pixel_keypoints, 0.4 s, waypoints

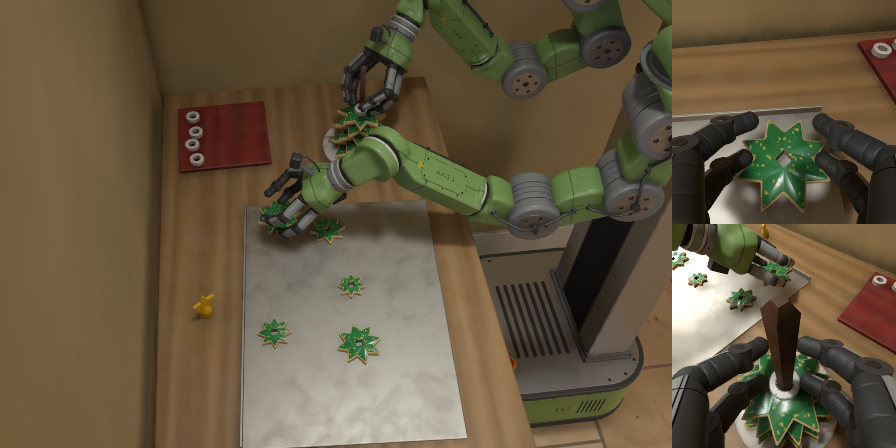R 47 -239 1498, -51 85 13, -76 -51 41, 22, tips 18 -20 146, 18 18 146, -18 21 147, -18 -22 147. L -114 -26 1429, -77 37 52, 5 -77 63, 44, tips 18 31 146, 18 -29 146, -18 -36 146, -18 36 146. Base. Camera 2013, 1 -63 -78

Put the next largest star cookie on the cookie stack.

R554232495534322492512302497t500493501i500508501m500505500r500495500 L495403473449420478442454481t500500500i500500500m500507499r500493499 B500500500
